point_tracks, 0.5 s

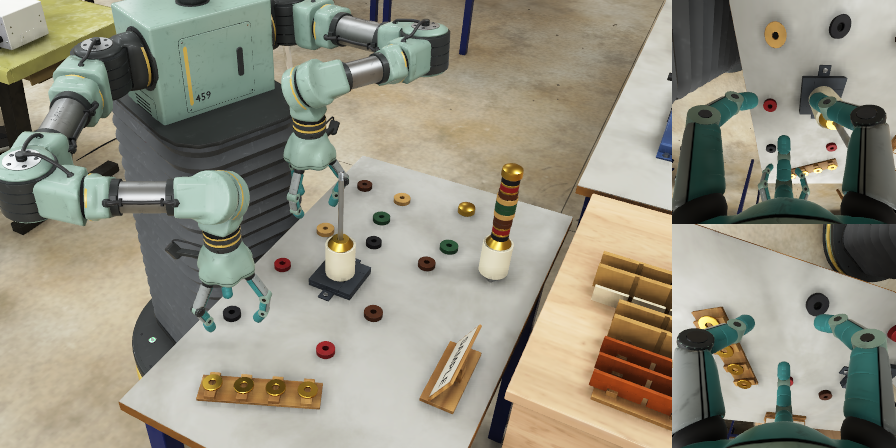R -178 147 1153, 0 79 61, 69 -44 58, 76, tips 0 -45 146, 40 23 146, -40 23 146. L -48 -46 1290, -1 79 61, 100 -1 2, 66, tips 0 41 146, 36 -21 147, -36 -21 146. Base. Camera 888, 1 -79 -61
0: (224.0, 255.5, 1.080)
1: (208.6, 323.8, 1.126)
2: (252.1, 295.1, 1.181)
3: (0.000, -0.045, 0.146)
4: (0.040, 0.023, 0.146)
5: (-0.040, 0.023, 0.146)
10: (308.9, 144.7, 1.218)
11: (332.5, 198.8, 1.291)
12: (287.3, 199.2, 1.290)
13: (0.000, 0.041, 0.146)
14: (0.036, -0.021, 0.147)
15: (-0.036, -0.021, 0.146)
base: (0.000, 0.000, 0.000)

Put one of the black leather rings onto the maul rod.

0: (223.8, 255.7, 1.080)
1: (208.4, 324.0, 1.126)
2: (252.0, 295.2, 1.181)
10: (308.6, 144.7, 1.217)
11: (332.2, 198.9, 1.291)
12: (287.0, 199.2, 1.289)
15: (-0.036, -0.020, 0.146)
base: (0.000, 0.000, 0.092)
